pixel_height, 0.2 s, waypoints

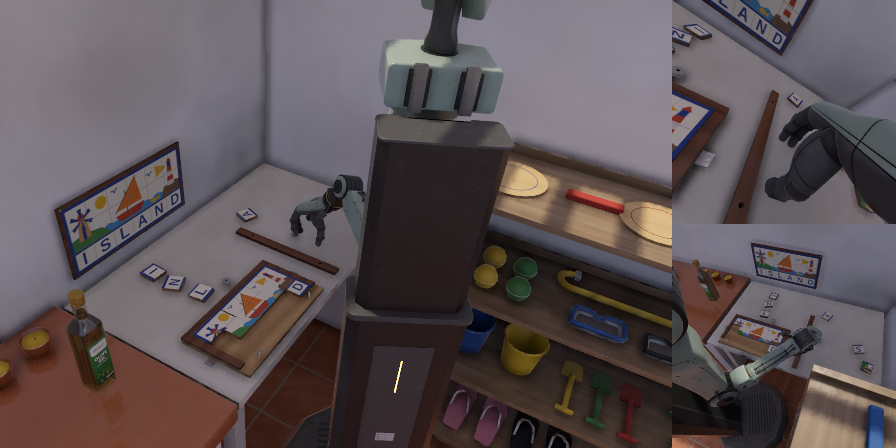R -5 1067 1388, 0 100 -2, -76 1 65, 67, tips 20 13 149, 31 99 150, 8 99 150, -14 49 80. Base. Camera 1145, 5 59 81, 100 -8 0

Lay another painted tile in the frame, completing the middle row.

R316225078502531499501t500500500i500500500m500500500r500500500 B500500500
